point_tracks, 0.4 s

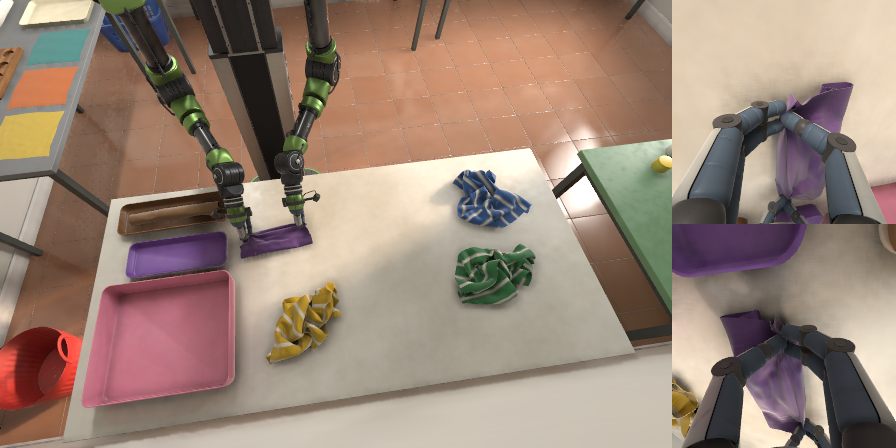R -319 36 1135, 4 61 79, -13 -78 61, 0, tips 0 -6 142, 12 6 145, -12 7 145. L -132 -6 1157, 4 61 79, 14 78 -60, 0, tips 0 5 142, 12 -6 145, -12 -6 144. Base. Camera 1057, -1 -44 -90
0: (235.9, 211.6, 1.040)
1: (245.5, 235.2, 1.129)
2: (245.7, 230.7, 1.141)
3: (0.000, -0.006, 0.142)
4: (0.012, 0.006, 0.145)
5: (-0.012, 0.007, 0.145)
10: (294.1, 199.4, 1.061)
11: (299.0, 223.5, 1.151)
12: (298.6, 219.2, 1.163)
13: (0.000, 0.005, 0.142)
14: (0.012, -0.006, 0.145)
15: (-0.012, -0.006, 0.144)
base: (0.000, 0.000, 0.000)

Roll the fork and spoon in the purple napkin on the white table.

0: (235.4, 209.7, 1.046)
1: (245.3, 232.6, 1.137)
2: (245.5, 228.0, 1.149)
3: (0.000, 0.002, 0.139)
4: (0.012, -0.001, 0.142)
5: (-0.012, -0.001, 0.142)
10: (293.6, 197.0, 1.067)
11: (298.4, 220.4, 1.159)
12: (298.0, 216.1, 1.170)
13: (0.000, -0.003, 0.139)
14: (0.012, 0.000, 0.142)
15: (-0.012, 0.000, 0.142)
